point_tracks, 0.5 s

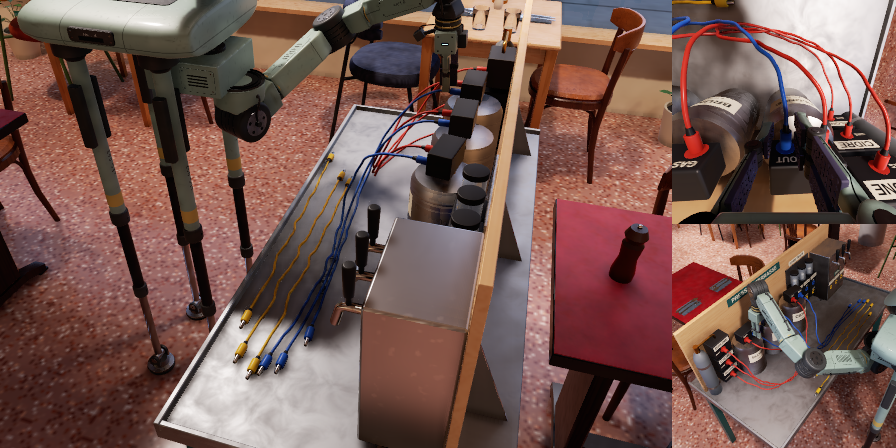R 291 -371 1518, 11 77 63, 31 -63 71, 25. Base. Camera 922, 0 -79 -62
0: (447.0, 36.5, 1.442)
1: (444.8, 85.1, 1.502)
2: (447.8, 77.1, 1.534)
base: (0.000, 0.000, 0.000)

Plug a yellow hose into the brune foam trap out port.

0: (406.9, 25.6, 1.392)
1: (405.3, 76.5, 1.451)
2: (412.9, 69.0, 1.480)
